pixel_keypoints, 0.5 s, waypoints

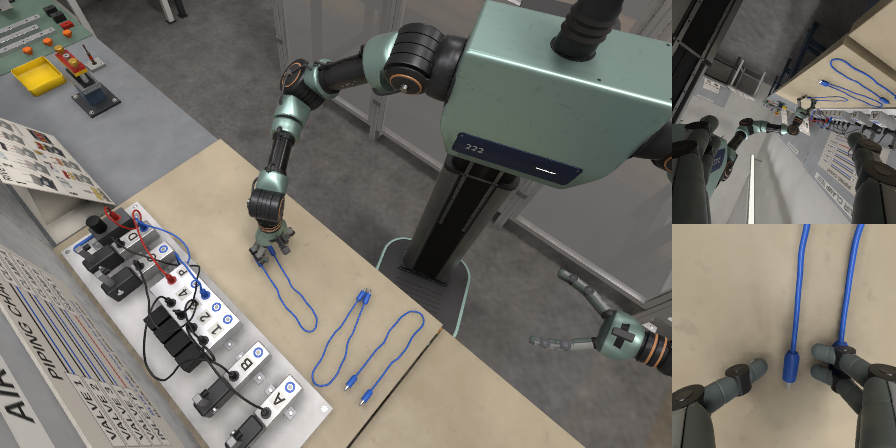R -178 76 1054, -7 51 86, -78 51 -37, 42, tips 0 -25 137, 12 35 142, -12 34 142. L 443 173 749, -76 -32 57, -46 88 -11, 126, tips 0 75 145, 12 -74 147, -12 -74 147. Base. Camera 1780, 2 -51 -86

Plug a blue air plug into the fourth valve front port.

R435511511444534507433543517t500504498i500491500m500490498 L783667500699672500727576500 B500500500
